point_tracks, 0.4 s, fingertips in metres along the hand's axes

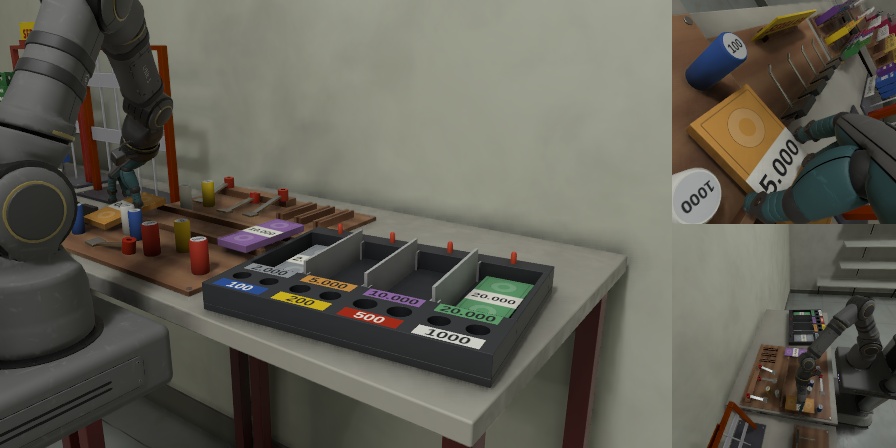R -373 -31 1133, 15 91 39, -81 -11 58, 28, tips 20 23 106, 18 97 101, 4 30 61. Base. Camera 324, -1 -96 -29
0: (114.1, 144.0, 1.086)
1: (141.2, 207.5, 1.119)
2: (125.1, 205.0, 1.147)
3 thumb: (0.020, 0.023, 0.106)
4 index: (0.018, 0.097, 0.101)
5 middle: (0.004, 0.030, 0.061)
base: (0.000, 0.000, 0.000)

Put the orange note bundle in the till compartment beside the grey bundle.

0: (124.0, 112.5, 1.054)
1: (145.7, 179.6, 1.090)
2: (136.9, 176.7, 1.113)
3 thumb: (0.021, 0.031, 0.104)
4 index: (0.017, 0.090, 0.104)
